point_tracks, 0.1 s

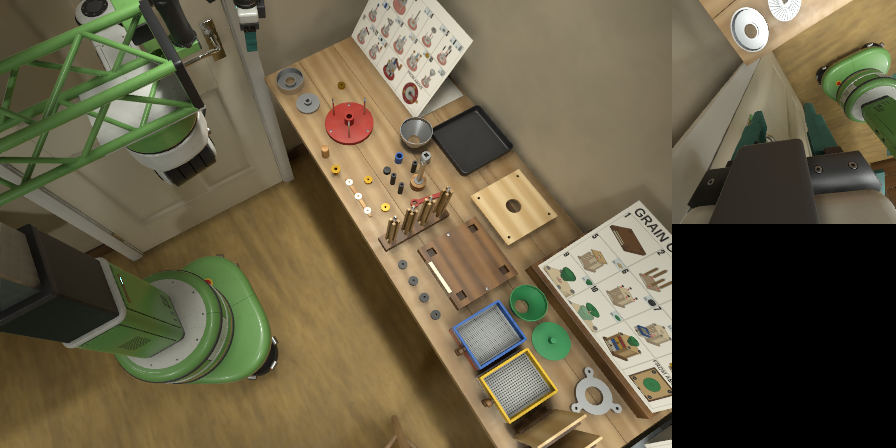R -238 -515 1191, -9 38 92, 20 91 -36, 52. Base. Camera 1203, -4 -36 -93
0: (244.9, 0.4, 1.080)
1: (247.8, 27.6, 1.204)
2: (251.1, 47.4, 1.178)
base: (0.000, 0.000, 0.000)

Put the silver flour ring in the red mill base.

0: (261.4, 3.3, 1.133)
1: (262.2, 28.4, 1.256)
2: (263.5, 47.7, 1.231)
